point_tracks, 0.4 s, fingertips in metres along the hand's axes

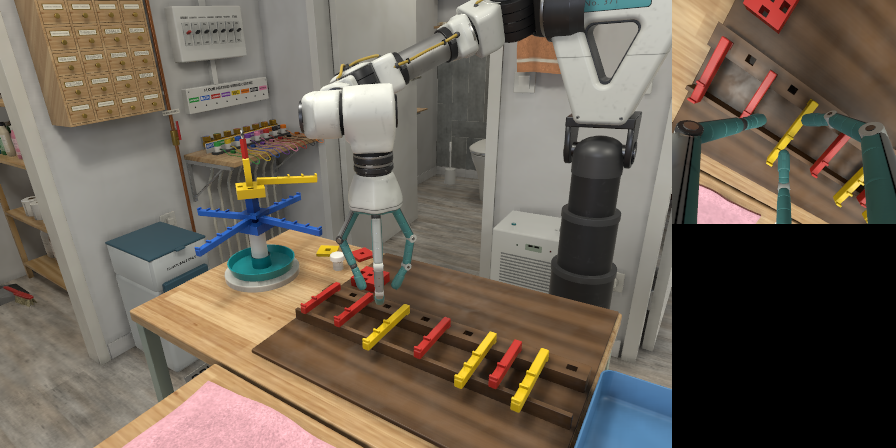R 72 107 771, 7 92 38, 84 15 -53, 50, tips 0 -31 199, 27 16 199, -27 15 199. Base. Camera 1339, -7 -92 -38
0: (375.0, 221.0, 0.725)
1: (360.1, 282.5, 0.790)
2: (396.8, 291.9, 0.753)
3 thumb: (0.000, -0.031, 0.199)
4 index: (0.027, 0.016, 0.199)
5 middle: (-0.027, 0.015, 0.199)
base: (0.000, 0.000, 0.000)

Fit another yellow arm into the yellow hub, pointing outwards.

0: (388.6, 238.2, 0.711)
1: (372.9, 299.1, 0.776)
2: (409.5, 311.1, 0.735)
5 middle: (-0.027, 0.016, 0.199)
